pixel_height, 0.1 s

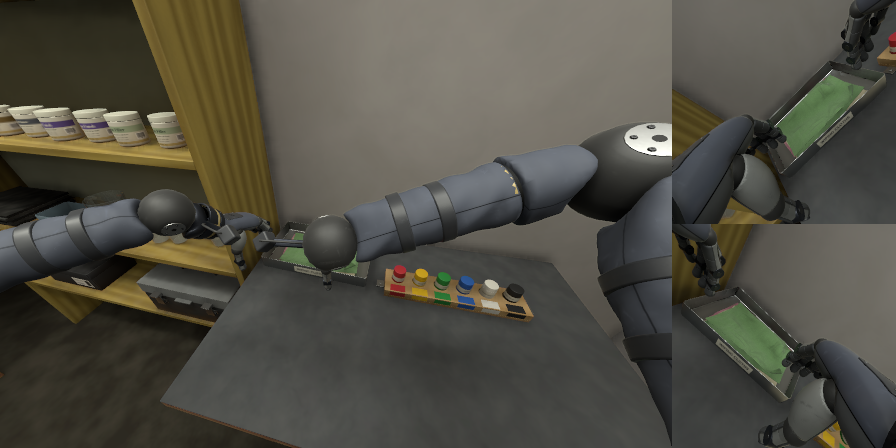R -13 371 356, 1 99 14, 8 -14 99, 80, tips 15 -1 124, 21 94 125, 4 94 125, -12 95 122, -28 96 107. L -193 372 407, 6 99 12, -45 13 -88, 80, tips 15 1 125, 21 -94 126, 4 -94 125, -13 -94 122, -27 -93 108. Base. Camera 535, 0 58 81, 100 0 0

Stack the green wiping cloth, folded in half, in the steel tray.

R329265162498500500499t500499500m500500500r500500500l500500500 L256250162499500500499t500500500i500500500m500500500r500500500l499498499 B500500500
